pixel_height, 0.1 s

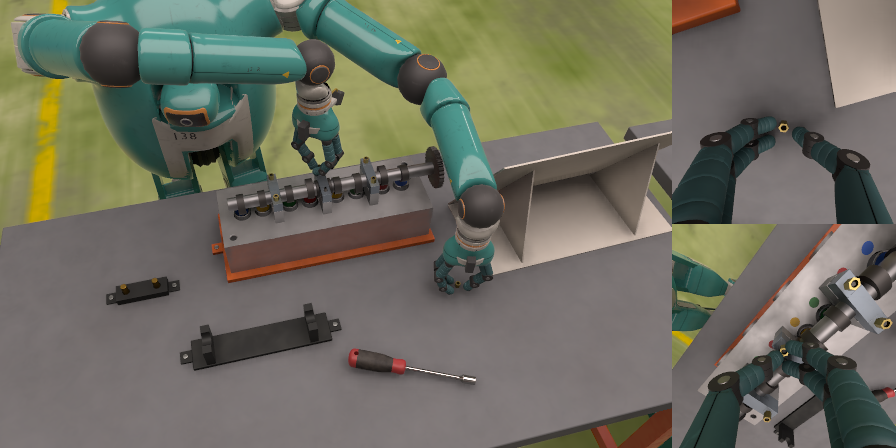R -44 818 797, 0 100 0, 86 0 -51, 0, tips 0 -9 145, 12 10 147, -12 5 145. L 229 974 624, 0 100 0, 100 0 -8, 17, tips 0 18 146, 12 -16 146, -12 -17 147. Base. Camera 991, -1 78 62, 100 1 0

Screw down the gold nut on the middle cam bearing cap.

R316163173499558499500t500508497i500492496m500498499 L458283016500500500499t500500500i500500501m500500499 B500500500
